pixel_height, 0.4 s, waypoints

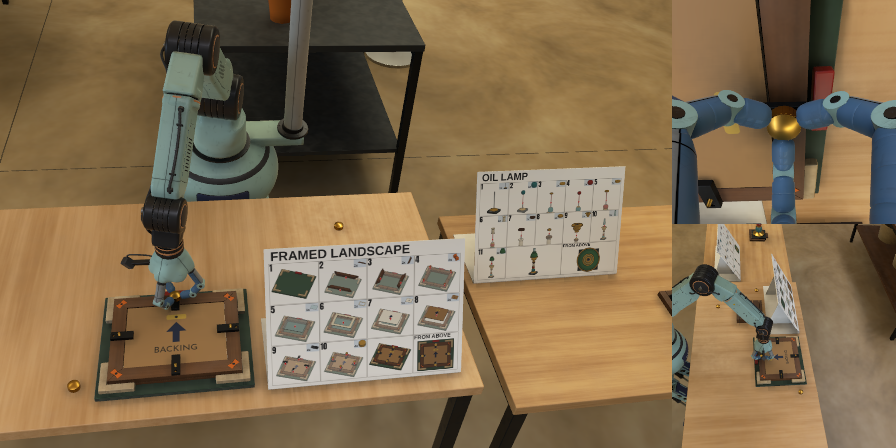R -267 1176 1026, 0 100 0, 39 0 92, 22, tips 0 -19 132, 16 10 132, -17 9 132. Base. Camera 1221, 5 67 74, 100 -8 0

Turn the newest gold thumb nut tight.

R174296045500500500482t500510493i488491491m514493490 B500500500
